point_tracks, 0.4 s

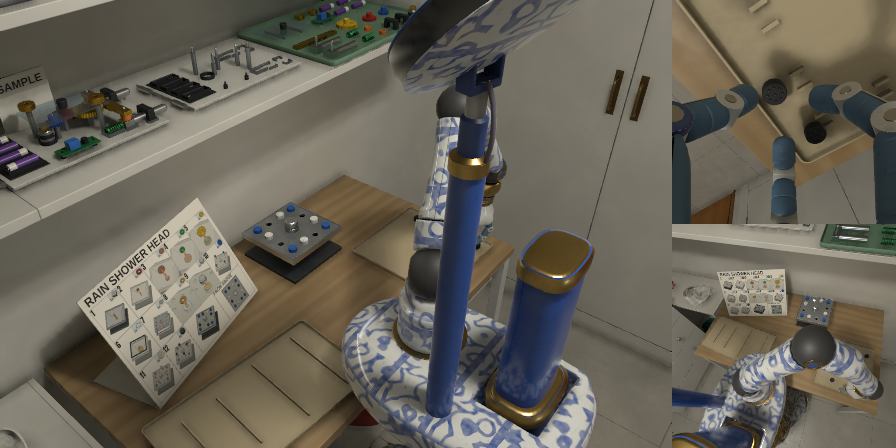R 364 48 1699, -9 75 66, 21 -63 75, 40, tips 0 -28 147, 24 14 147, -25 14 147. Base. Camera 1118, -2 -81 -59
0: (477.5, 207.2, 1.620)
1: (466.3, 247.7, 1.677)
2: (467.4, 233.4, 1.722)
3: (0.000, -0.028, 0.147)
4: (0.024, 0.014, 0.147)
5: (-0.025, 0.014, 0.147)
base: (0.000, 0.000, 0.000)

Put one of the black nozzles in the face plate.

0: (476.5, 209.3, 1.627)
1: (465.5, 249.5, 1.683)
2: (466.7, 235.2, 1.729)
3: (0.000, -0.029, 0.147)
4: (0.024, 0.014, 0.146)
5: (-0.024, 0.014, 0.147)
